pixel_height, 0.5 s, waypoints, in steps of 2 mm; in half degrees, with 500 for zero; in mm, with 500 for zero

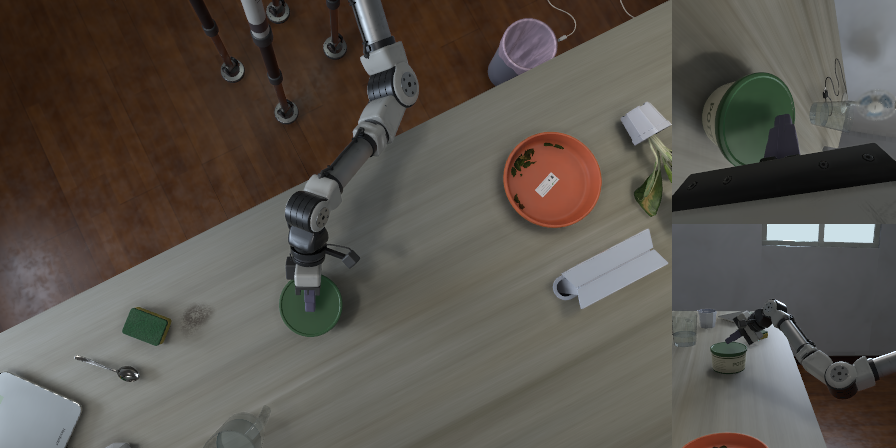R -53 929 -83, -1 60 -80, -1 -80 -60, 0. Camera 1750, 0 100 9, 100 0 0

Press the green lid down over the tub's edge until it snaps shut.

R310303406500500500500
